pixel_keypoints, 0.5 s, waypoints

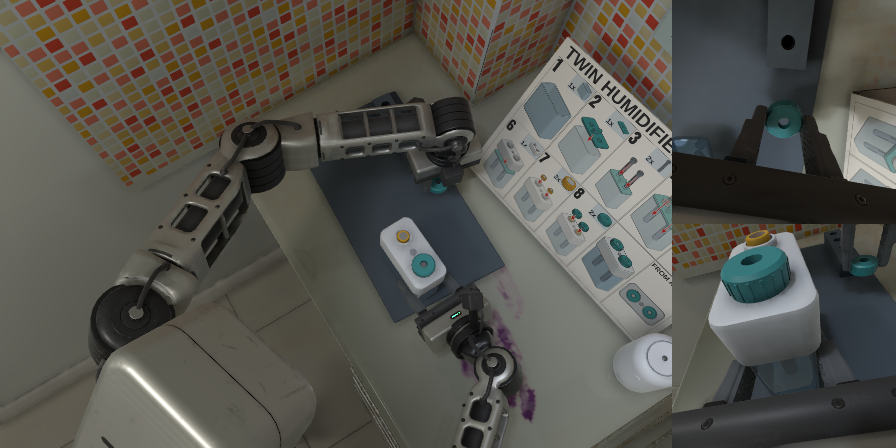R 139 89 1074, -46 -60 65, 85 -51 13, 51. L 179 -76 1132, 6 34 94, 95 -31 6, 35. Base. Camera 1108, -5 -34 -94

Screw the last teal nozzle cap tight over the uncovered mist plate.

R625655500566593501597564499 L602377386601425398590433399 B500500500
